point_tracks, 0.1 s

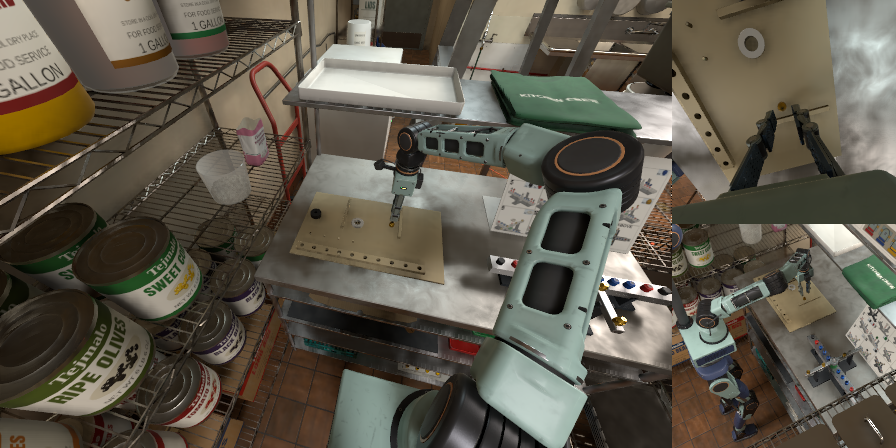R 200 -41 838, 1 62 78, 23 -76 60, 30. Base. Camera 677, 0 -66 -75
0: (401.4, 184.4, 0.744)
1: (393.5, 216.3, 0.823)
2: (394.8, 205.4, 0.853)
base: (0.000, 0.000, 0.000)

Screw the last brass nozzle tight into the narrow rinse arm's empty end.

0: (400.4, 188.7, 0.755)
1: (392.7, 219.7, 0.835)
2: (394.0, 208.9, 0.864)
